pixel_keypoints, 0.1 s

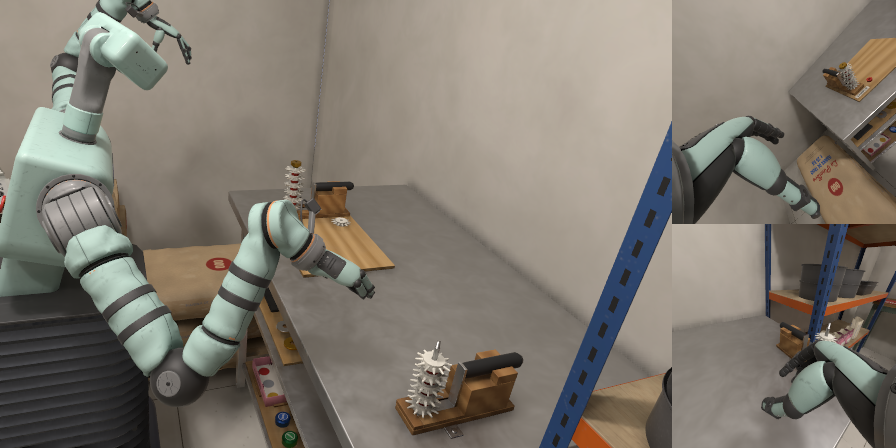R 40 115 901, 32 51 80, 77 34 -53, 22, tips 13 15 105, 13 63 105, 6 37 62. L -470 -464 1420, -12 90 43, -92 7 -39, 81, tips 13 10 103, 18 -89 104, 3 -89 105. Base. Camera 619, 11 -90 -43

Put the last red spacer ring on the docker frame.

R493533555503572549518582555t500502500i500497500m500500500 L333186500 B500500500
